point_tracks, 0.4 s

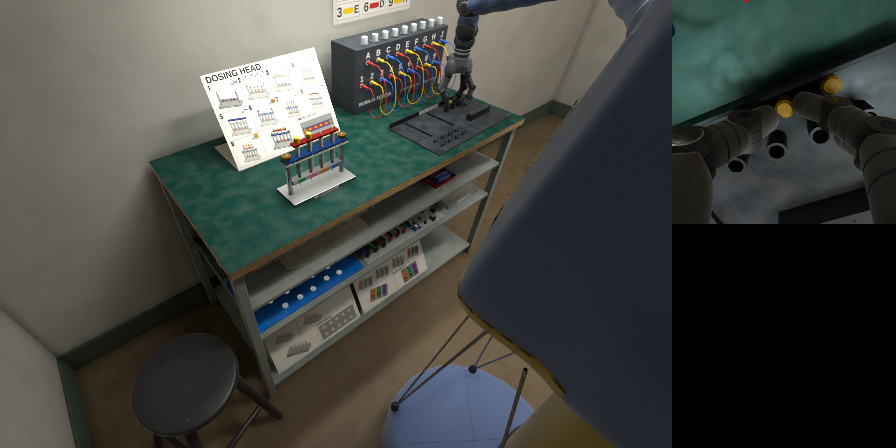R 478 -512 1484, 1 73 68, 97 -16 16, 30, tips 0 -16 177, 15 16 178, -15 56 178. Base. Camera 1474, -1 -73 -68
0: (456.8, 69.7, 1.402)
1: (444.8, 99.9, 1.480)
2: (455.8, 98.7, 1.488)
3: (0.000, -0.016, 0.177)
4: (0.015, 0.016, 0.178)
5: (-0.015, 0.056, 0.178)
base: (0.000, 0.000, 0.000)

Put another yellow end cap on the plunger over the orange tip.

0: (456.8, 69.8, 1.403)
1: (446.6, 99.9, 1.482)
2: (454.1, 99.0, 1.487)
3: (0.000, -0.012, 0.177)
4: (0.015, 0.013, 0.177)
